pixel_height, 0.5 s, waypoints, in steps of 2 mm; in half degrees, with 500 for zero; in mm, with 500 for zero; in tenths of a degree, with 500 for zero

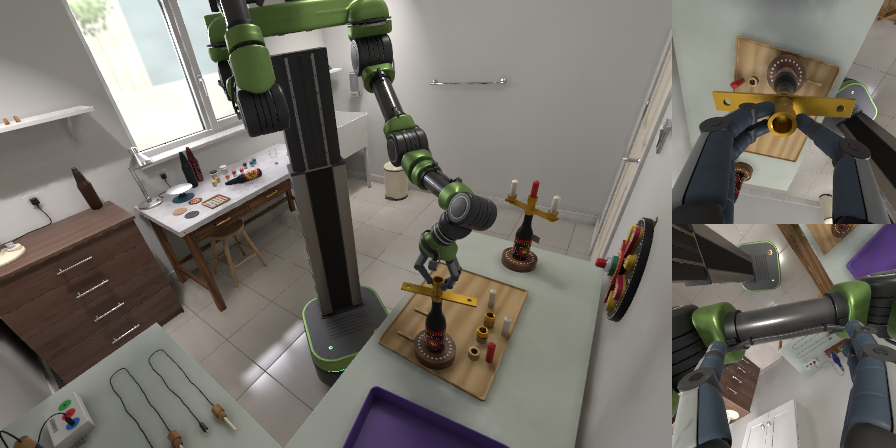R -242 34 902, 0 100 0, 28 0 -96, 126, tips 0 -75 146, 12 74 147, -12 74 147. L 190 596 616, 3 100 0, -87 3 49, 22, tips 0 20 145, 12 -18 147, -12 -20 147. Base. Camera 1662, -7 53 85, 99 13 0

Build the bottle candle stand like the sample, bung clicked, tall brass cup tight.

R243056814 L437280533501419500508t500503500i500496500m500496500 B500500500
